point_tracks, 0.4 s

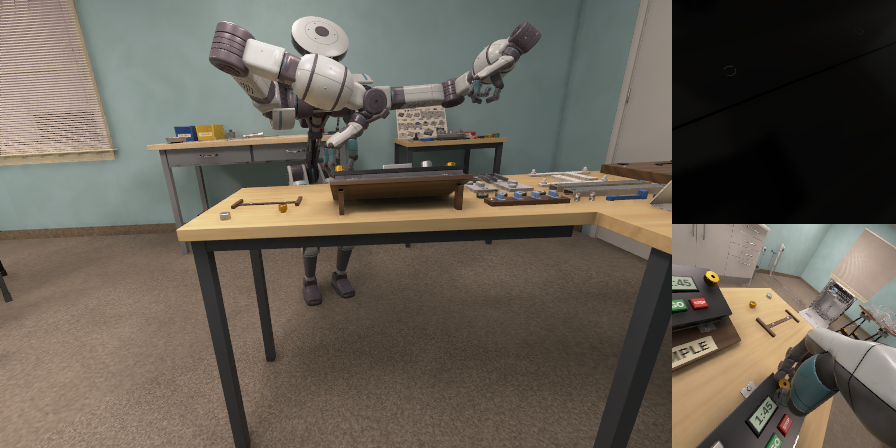R 19 -161 993, 3 96 29, -95 12 -29, 9, tips 22 42 152, 34 73 154, 8 70 153. L 597 -485 1219, 5 95 32, 100 -5 -3, 4, tips 25 -41 134, 26 -75 135, 9 -54 93. Base. Camera 969, -5 -95 -31
0: (339.8, 136.0, 0.958)
1: (344.8, 173.8, 0.997)
2: (336.5, 174.4, 0.989)
3: (0.022, 0.042, 0.152)
4: (0.034, 0.073, 0.154)
5: (0.008, 0.070, 0.153)
10: (486.3, 69.7, 1.181)
11: (486.2, 102.5, 1.219)
12: (480.2, 102.9, 1.220)
13: (0.025, -0.041, 0.134)
14: (0.026, -0.075, 0.135)
15: (0.009, -0.054, 0.093)
base: (0.000, 0.000, 0.000)

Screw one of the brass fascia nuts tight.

0: (339.7, 135.8, 0.951)
1: (342.9, 174.1, 0.986)
2: (337.9, 173.5, 0.997)
3: (0.025, 0.071, 0.141)
4: (0.031, 0.058, 0.148)
5: (0.008, 0.058, 0.147)
10: (486.3, 69.4, 1.179)
11: (486.1, 102.3, 1.217)
12: (480.1, 102.7, 1.218)
13: (0.025, -0.040, 0.134)
15: (0.009, -0.055, 0.092)
